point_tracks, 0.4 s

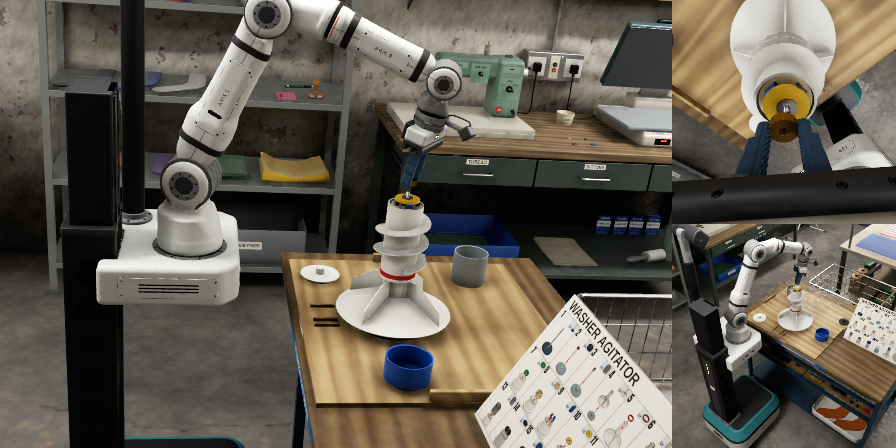R 160 -100 1787, -26 85 46, -50 28 -82, 26. Base. Camera 917, 9 -92 -37
0: (427.5, 125.2, 1.733)
1: (414.5, 173.6, 1.806)
2: (405.3, 178.8, 1.768)
base: (0.000, 0.000, 0.000)

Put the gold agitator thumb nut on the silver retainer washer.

0: (426.3, 128.5, 1.734)
1: (412.2, 177.2, 1.805)
2: (404.6, 181.8, 1.771)
